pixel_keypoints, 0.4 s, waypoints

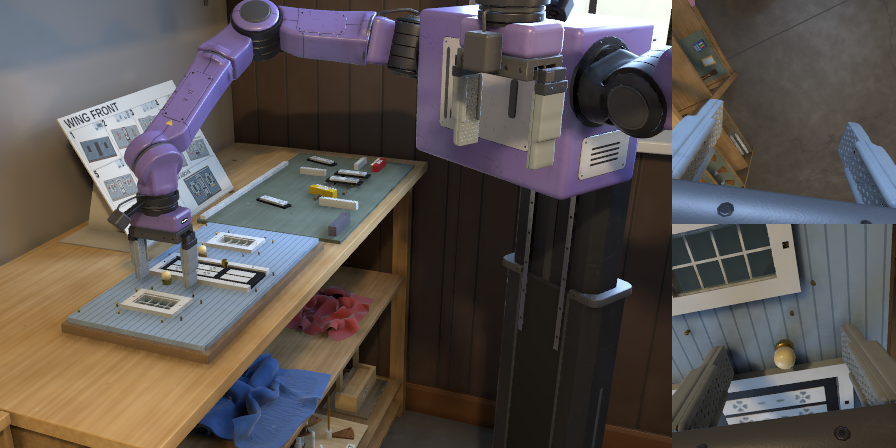R -296 88 1281, 1 93 37, -93 -13 35, 88. L 170 -83 754, 1 93 37, 55 30 -77, 94. Base. Camera 600, -1 -93 -37

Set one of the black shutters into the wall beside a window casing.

R333446517365548516314534516 L673199500 B500500500
